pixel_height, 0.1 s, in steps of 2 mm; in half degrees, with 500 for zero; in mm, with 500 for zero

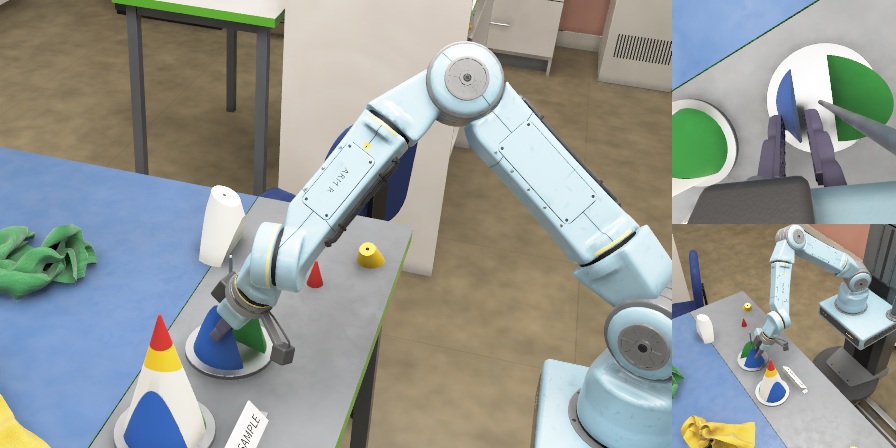R -111 834 1023, -44 87 24, 50 1 86, 18. Camera 1722, 4 53 85, 100 -7 0

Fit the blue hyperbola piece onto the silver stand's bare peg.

R219330445500500500507
